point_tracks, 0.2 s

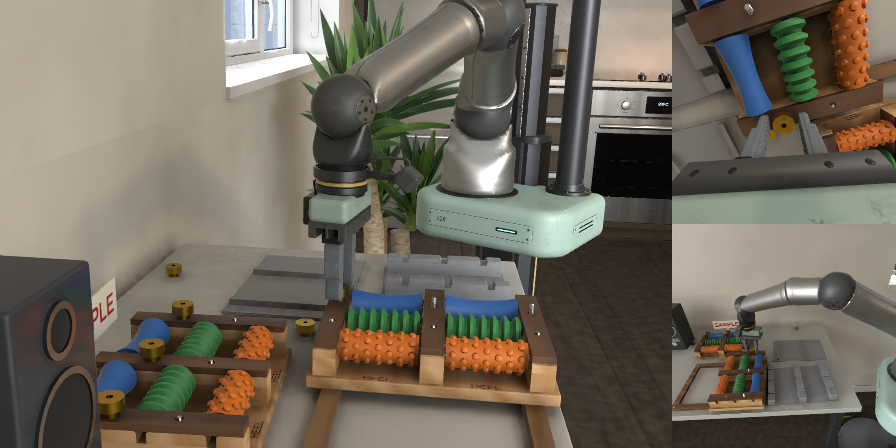R 5 76 951, -2 97 25, -31 23 -92, 36. Base. Camera 409, 2 -97 -26
0: (340.6, 190.4, 0.921)
1: (345.3, 276.6, 0.977)
2: (331.9, 290.1, 0.926)
base: (0.000, 0.000, 0.000)

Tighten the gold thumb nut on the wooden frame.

0: (339.7, 189.9, 0.921)
1: (334.9, 275.7, 0.978)
2: (341.5, 290.1, 0.925)
